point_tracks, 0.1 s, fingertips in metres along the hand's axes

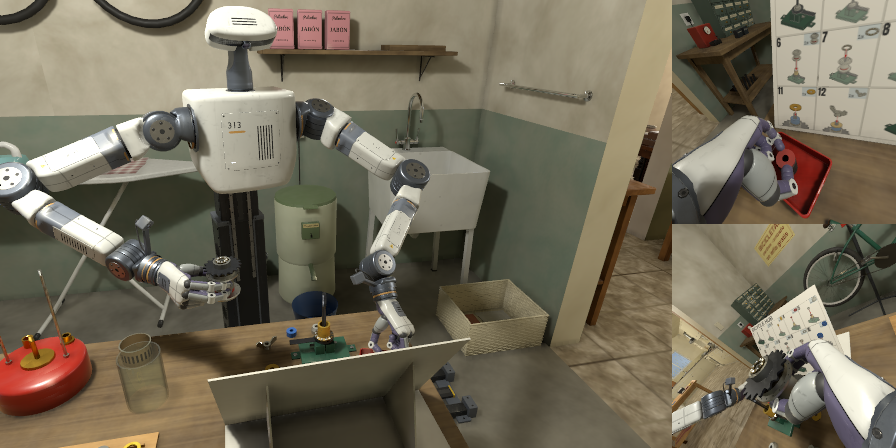R -239 126 883, 92 9 38, 32 42 -85, 32, tips 14 20 124, 23 66 125, 5 67 125, -10 43 56, -22 42 51. L 115 319 965, -29 95 7, -75 -28 61, 13, tips 17 -27 107, 18 -65 108, 7 -44 66, -9 -39 58, -21 -40 53. Base. Camera 1470, 1 -92 -40
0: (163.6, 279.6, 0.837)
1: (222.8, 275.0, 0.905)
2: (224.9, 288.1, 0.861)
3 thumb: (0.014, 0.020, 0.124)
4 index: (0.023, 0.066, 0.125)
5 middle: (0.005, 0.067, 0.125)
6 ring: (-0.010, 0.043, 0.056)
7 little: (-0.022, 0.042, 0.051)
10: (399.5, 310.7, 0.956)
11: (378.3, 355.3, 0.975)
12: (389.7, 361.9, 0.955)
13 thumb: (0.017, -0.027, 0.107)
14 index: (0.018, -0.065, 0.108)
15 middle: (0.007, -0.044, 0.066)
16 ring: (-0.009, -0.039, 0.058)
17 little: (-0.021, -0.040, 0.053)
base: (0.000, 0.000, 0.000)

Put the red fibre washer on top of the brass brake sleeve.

0: (163.4, 278.9, 0.837)
1: (223.0, 276.2, 0.898)
2: (224.4, 285.5, 0.867)
3 thumb: (0.019, 0.055, 0.112)
4 index: (0.022, 0.051, 0.120)
5 middle: (0.005, 0.046, 0.115)
6 ring: (-0.010, 0.043, 0.055)
7 little: (-0.021, 0.041, 0.051)
10: (398.7, 302.3, 0.949)
11: (379.6, 348.7, 0.964)
12: (386.6, 352.7, 0.951)
13 thumb: (0.017, -0.037, 0.102)
14 index: (0.020, -0.053, 0.103)
15 middle: (0.007, -0.044, 0.064)
16 ring: (-0.010, -0.041, 0.057)
17 little: (-0.021, -0.041, 0.052)
